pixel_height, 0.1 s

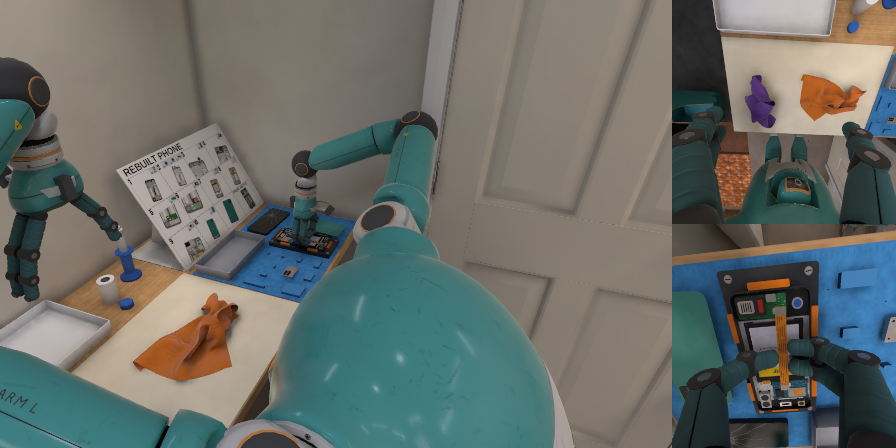R -72 645 1005, 0 100 0, -38 0 -93, 8, tips 0 -14 130, 12 11 131, -12 11 131. L -372 350 492, 0 100 0, 34 0 94, 126, tips 0 75 145, 12 -74 147, -12 -74 147. Base. Camera 664, 1 50 86, 100 -2 0

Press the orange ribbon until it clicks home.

R306240019500500500501t500500500i500500500m500500500 B500500500
